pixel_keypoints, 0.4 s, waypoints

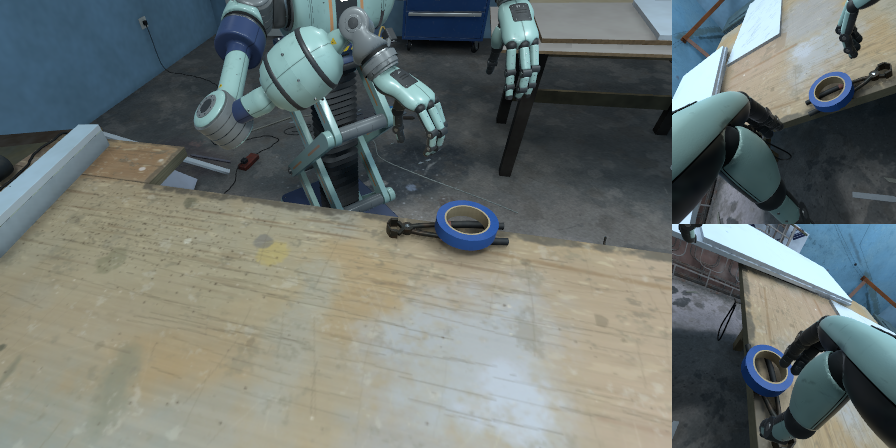R 152 -156 709, 16 77 62, 71 34 -62, 60, tips 15 9 125, 21 84 125, 4 84 125, -12 84 121. L 331 -288 764, 6 72 69, -7 -69 72, 96, tips 15 12 123, 21 -106 124, 4 -106 125, -12 -107 122. Camera 1324, -6 -72 -69

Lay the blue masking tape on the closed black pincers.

done
